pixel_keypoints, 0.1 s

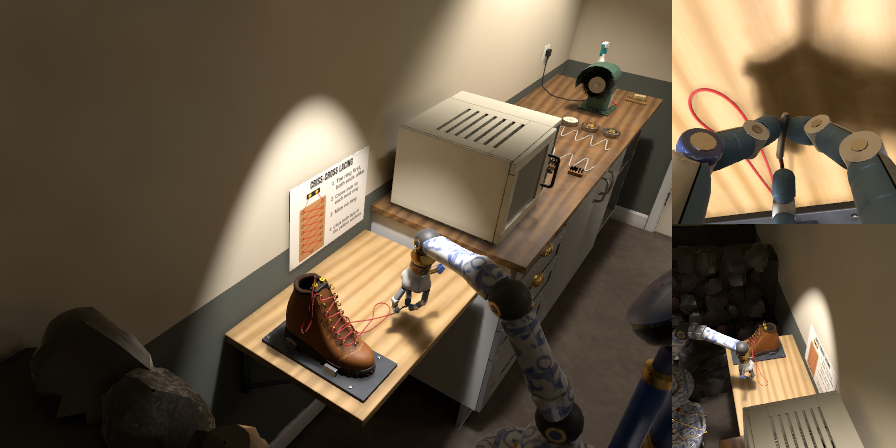R 218 242 1783, -13 77 62, 3 63 -77, 25, tips 0 -11 147, 8 5 147, -35 20 147. Base. Camera 2038, 5 -84 -54

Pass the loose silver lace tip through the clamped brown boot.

R582578515573616510575627516t500502499i496496498m500500500 B500500500
